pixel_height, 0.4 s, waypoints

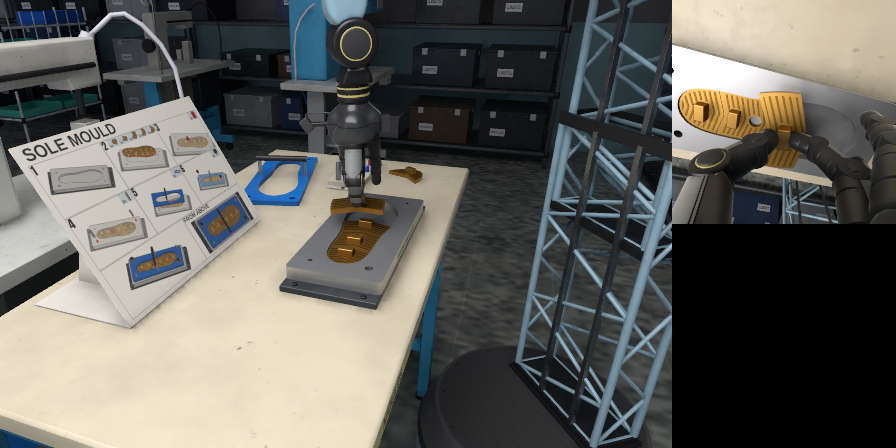R 41 349 913, 5 100 -1, 14 0 99, 9, tips 0 -17 176, 30 95 176, 0 15 176, -30 94 176. Camera 454, 0 42 91, 100 0 0

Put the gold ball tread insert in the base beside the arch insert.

R371194080501522498491t500529484i500500500m500460476r500500500
